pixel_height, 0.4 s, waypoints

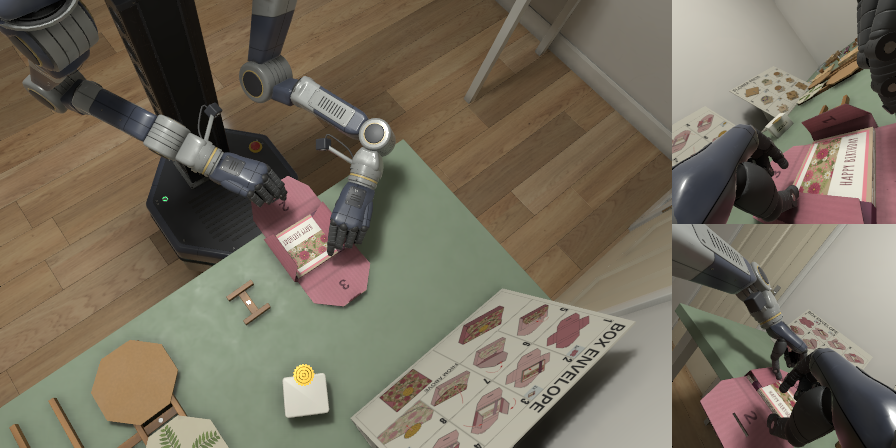R -52 923 436, 50 84 -19, 79 -54 -28, 17, tips 15 23 125, 15 68 125, 6 44 75, -10 41 66, -21 39 59. L 75 950 341, -17 86 -48, 27 51 82, 12, tips 15 -29 124, 15 -68 125, 6 -43 74, -10 -40 66, -22 -39 60. Base. Camera 985, 8 92 38, 100 -8 0

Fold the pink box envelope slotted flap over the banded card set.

R263182025499524496498t501502500i500500501m500500501r500500500l500500500 L334244025501500500526t493525501i500500500m500500500r500500500l500500500 B500500500
